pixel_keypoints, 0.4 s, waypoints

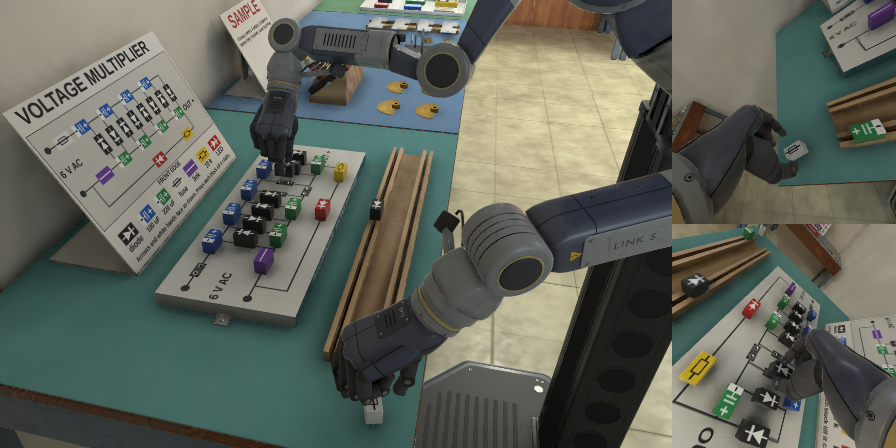R -101 -112 1083, 0 82 57, -24 55 -80, 7, tips 16 31 124, 16 61 125, 6 45 63, -10 43 56, -22 42 51. L 43 188 648, -1 82 57, 100 -3 6, 29, tips 15 -17 124, 15 -77 125, 6 -44 74, -10 -40 66, -22 -39 60. Base. Camera 583, 0 -82 -57

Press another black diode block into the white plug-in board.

R444329504449413500445420505t501512497i502488496m500500500r500499500l501499500 L541628500559739500513742500t500500500i500499500m500500500l500500500 B500500500
